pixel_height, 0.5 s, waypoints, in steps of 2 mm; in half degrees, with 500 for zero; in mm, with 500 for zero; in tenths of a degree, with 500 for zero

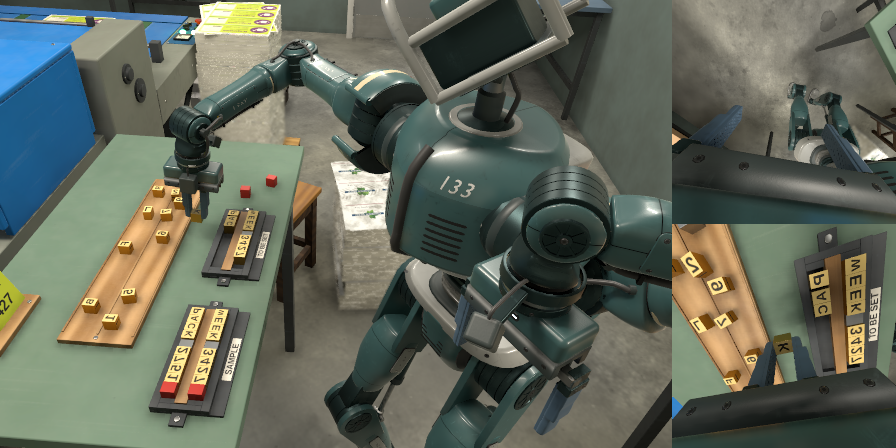R -277 681 896, -7 100 1, 99 7 -10, 23. L 189 446 323, 0 100 0, -50 0 87, 110. Base. Camera 1639, 2 62 79, 100 -4 0

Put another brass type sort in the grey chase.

R225222466500497503492 B500500500
